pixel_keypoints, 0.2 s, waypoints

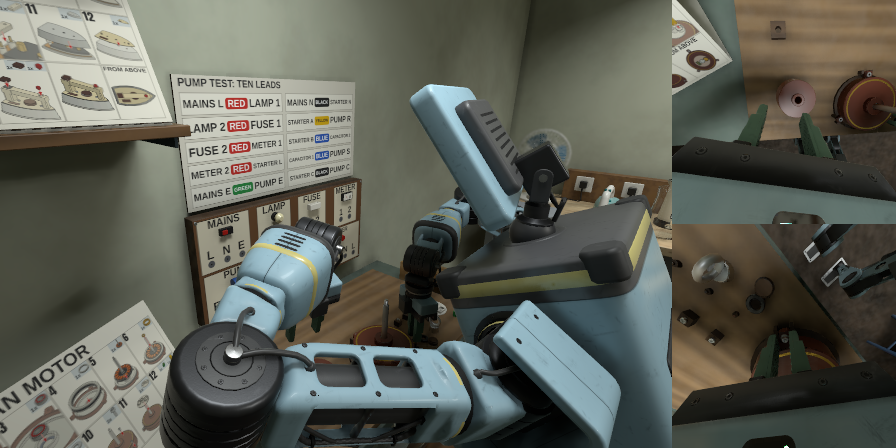R 203 284 957, -1 94 33, 31 32 -90, 16. L -63 204 719, -15 84 52, 84 -17 51, 45. Base. Camera 651, 1 -94 -33

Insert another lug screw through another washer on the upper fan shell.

R579586513572640517578654509 L473584500 B499500500
